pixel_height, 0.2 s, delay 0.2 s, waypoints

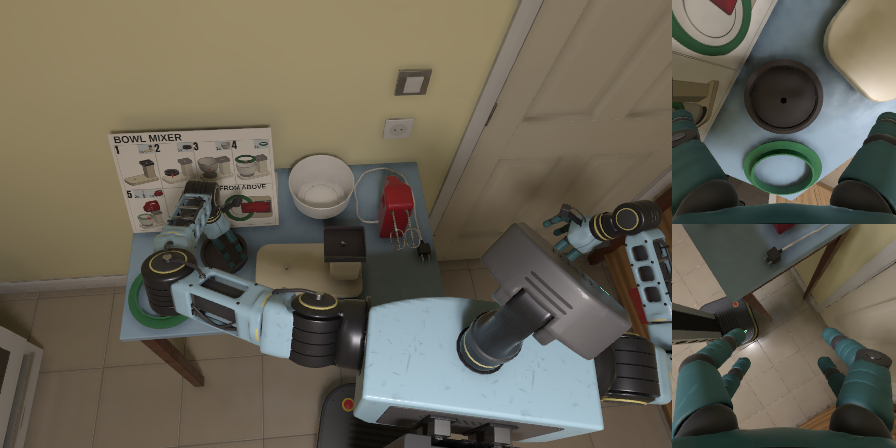R 553 1002 517, -38 91 18, 45 1 89, 79, tips 18 -47 131, 19 48 131, -19 48 131, -19 -48 131. L -270 1146 585, 0 100 0, 65 0 -76, 112, tips 19 94 113, 19 -93 115, -19 -92 114, -19 92 115. Base. Camera 1244, 3 87 49, 100 -4 0

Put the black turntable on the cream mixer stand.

R548242242500500500501t500500500i500500500m500500500r500500500 L220243070500500499500t500494505i500506505m500508506r500491507 B500500500
